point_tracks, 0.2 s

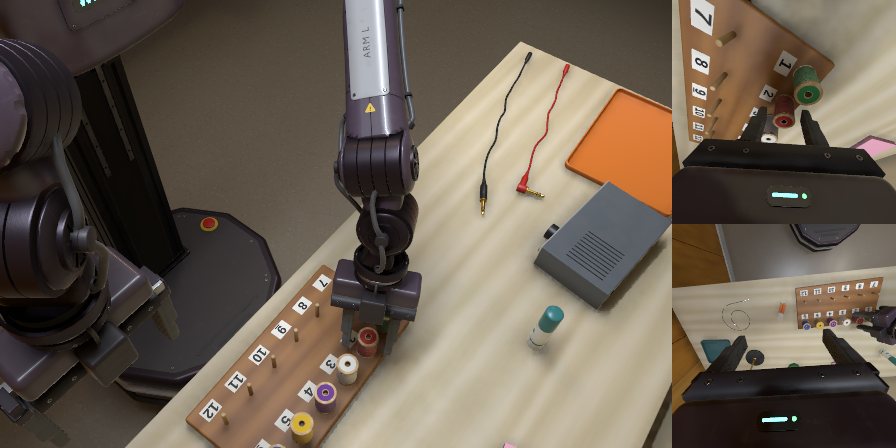R -191 131 508, -2 59 81, 62 -63 48, 110. L 45 163 831, -8 80 59, 98 17 -10, 48. Camera 814, 2 -59 -81
0: (63.8, 309.5, 0.411)
1: (48.3, 435.8, 0.477)
2: (169.1, 321.8, 0.539)
10: (377.6, 274.8, 0.760)
11: (390.8, 343.9, 0.828)
12: (342.8, 334.4, 0.834)

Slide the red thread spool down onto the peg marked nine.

0: (63.7, 309.1, 0.412)
1: (48.2, 435.6, 0.477)
2: (169.0, 321.7, 0.539)
10: (377.1, 278.6, 0.769)
11: (390.4, 346.7, 0.836)
12: (342.9, 337.5, 0.842)
